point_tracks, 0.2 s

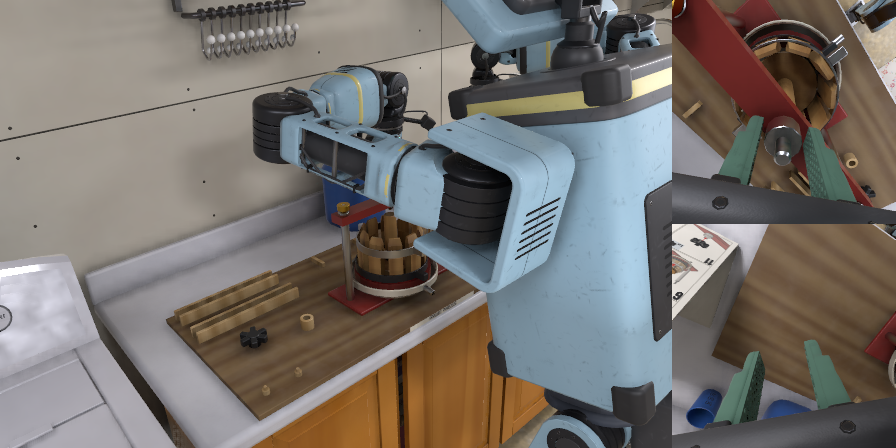R 377 -223 1412, 7 91 41, -17 42 -89, 37. L 116 -82 1184, 8 90 43, -22 43 -87, 37. Base. Camera 679, -8 -91 -42
0: (483.1, 89.2, 1.362)
1: (480.7, 133.3, 1.437)
2: (482.1, 139.4, 1.387)
10: (386.3, 130.8, 1.133)
11: (386.9, 189.9, 1.159)
12: (390.4, 180.1, 1.209)
base: (0.000, 0.000, 0.000)

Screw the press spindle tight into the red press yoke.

0: (483.1, 89.5, 1.363)
1: (480.8, 133.5, 1.437)
2: (482.2, 139.6, 1.387)
10: (386.5, 131.4, 1.133)
11: (393.7, 189.8, 1.160)
12: (383.8, 181.1, 1.209)
